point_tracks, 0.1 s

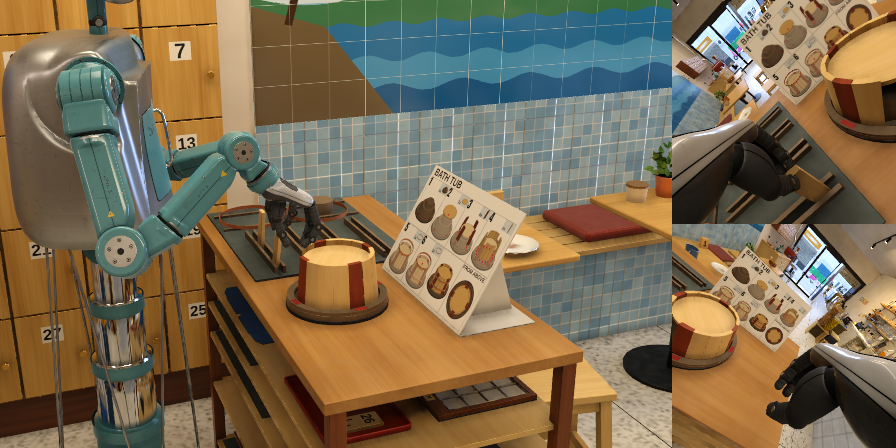R -81 32 1723, 1 94 34, 97 -9 22, 19, tips 15 30 125, 21 64 126, 4 64 125. L -142 2 2216, -7 95 31, -94 5 -34, 9, tips 15 -33 125, 21 -57 126, 4 -57 126. Base. Camera 864, -1 -94 -33
0: (292.3, 180.8, 1.682)
1: (284.3, 239.9, 1.718)
2: (303.9, 238.0, 1.727)
3: (0.015, 0.030, 0.125)
4: (0.021, 0.064, 0.126)
5: (0.004, 0.064, 0.125)
10: (281.3, 178.2, 2.179)
11: (273.7, 224.0, 2.211)
12: (284.5, 223.4, 2.221)
13: (0.015, -0.033, 0.125)
14: (0.021, -0.057, 0.126)
15: (0.004, -0.057, 0.126)
base: (0.000, 0.000, 0.000)

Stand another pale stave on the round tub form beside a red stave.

0: (292.3, 180.8, 1.682)
1: (284.3, 239.9, 1.718)
2: (304.0, 237.9, 1.727)
3: (0.015, 0.029, 0.125)
10: (281.5, 166.9, 2.159)
11: (275.4, 213.2, 2.193)
12: (283.1, 212.9, 2.199)
13: (0.017, -0.048, 0.120)
14: (0.021, -0.052, 0.123)
15: (0.004, -0.051, 0.124)
